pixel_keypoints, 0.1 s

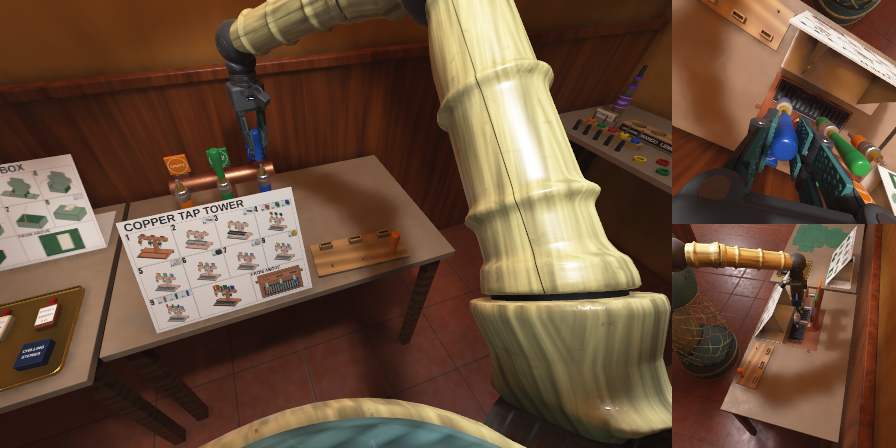R -220 -234 830, 0 72 69, -87 35 -36, 24. Base. Camera 1476, 0 -72 -69

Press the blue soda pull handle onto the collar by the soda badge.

R411311509424375503416378513 B500500500
